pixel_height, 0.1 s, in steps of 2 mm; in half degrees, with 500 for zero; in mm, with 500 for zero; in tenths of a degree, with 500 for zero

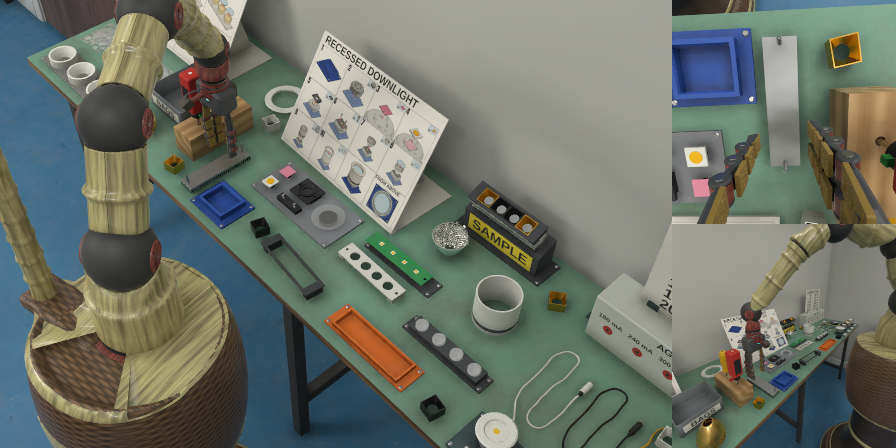R -282 1411 1538, 0 100 0, -66 0 75, 54. Base. Camera 2287, -1 74 67, 100 1 0

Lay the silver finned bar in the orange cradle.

R221152425499500501500 B500500500
